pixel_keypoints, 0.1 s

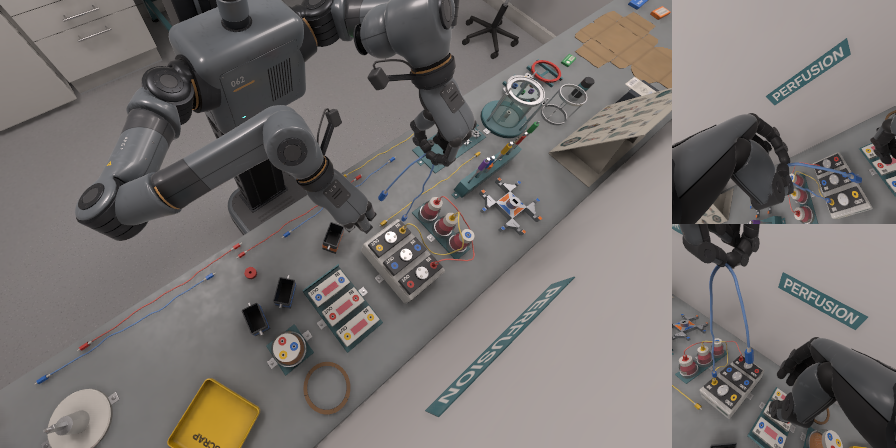R 34 -28 650, 10 20 98, 72 67 -21, 32, tips 16 23 124, 26 71 125, 6 71 124, -13 40 66. L 172 -127 585, -5 39 92, -74 -63 23, 0, tips 17 -36 107, 24 -49 109, 6 -45 65, -13 -42 58. Base. Camera 1780, 6 -40 -92

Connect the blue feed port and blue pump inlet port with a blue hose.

R537446489518461489541487495t501500500i500500500m500500501r500500500 L619323501589390501598399501t501495498i500505497m500500500r500500500 B500500500
